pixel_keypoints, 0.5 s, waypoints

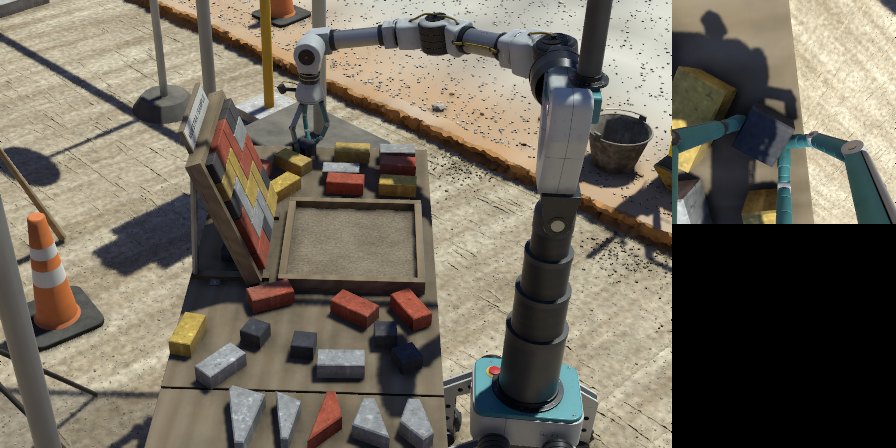R -75 -238 2780, 0 82 58, 64 -44 63, 31, tips 0 -54 200, 5 3 198, -5 3 198. Base. Camera 2288, 0 -82 -58

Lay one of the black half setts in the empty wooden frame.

R472308492469367493478359491t500522498i490483492m510481492 B500500500
